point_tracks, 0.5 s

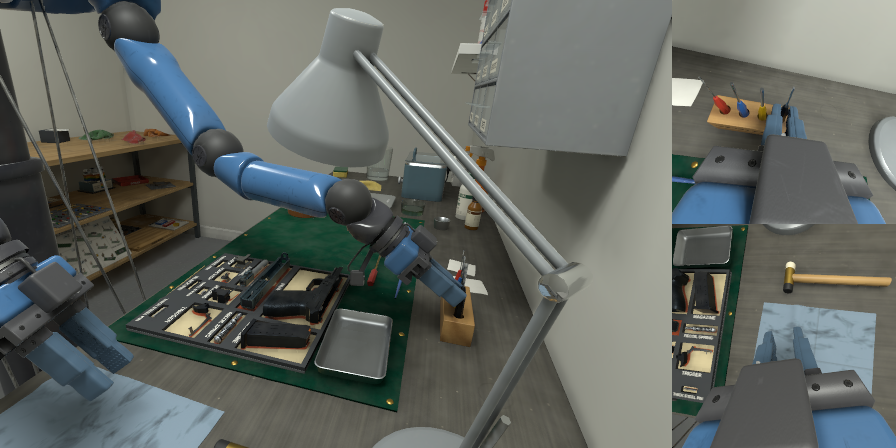R -238 152 378, 60 75 26, -3 34 -94, 27. L 190 111 587, 76 65 -1, -26 30 -92, 11. Base. Camera 374, 5 -94 -34
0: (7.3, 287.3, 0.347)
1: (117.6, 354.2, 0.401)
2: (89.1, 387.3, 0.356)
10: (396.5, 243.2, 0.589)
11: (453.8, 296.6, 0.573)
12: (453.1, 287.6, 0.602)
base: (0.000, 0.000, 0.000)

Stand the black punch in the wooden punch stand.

0: (7.2, 287.3, 0.347)
1: (117.5, 354.2, 0.401)
2: (89.0, 387.3, 0.356)
10: (395.5, 251.8, 0.594)
11: (452.0, 303.3, 0.584)
12: (451.6, 297.3, 0.602)
